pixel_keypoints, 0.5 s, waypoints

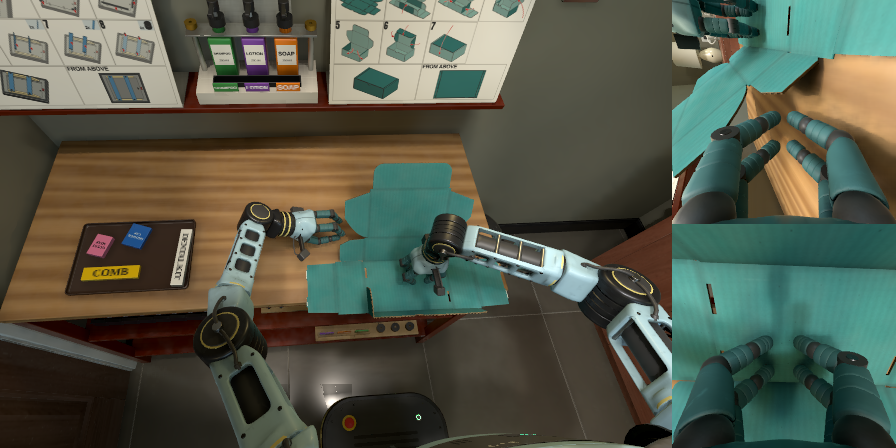R 209 126 903, -5 47 88, -99 7 -10, 20, tips 19 -19 130, 19 17 130, -19 18 130, -19 -19 130. L 1 13 921, 82 8 56, -53 47 71, 5, tips 18 10 131, 19 -11 131, -19 -12 131, -19 11 131. Base. Camera 1637, 6 -47 -88

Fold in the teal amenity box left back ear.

R595547508590573507572575506t500497501i500504501m500503501r500498501 L459528477500535472503531478t500501500i500499500m500500500 B500500500
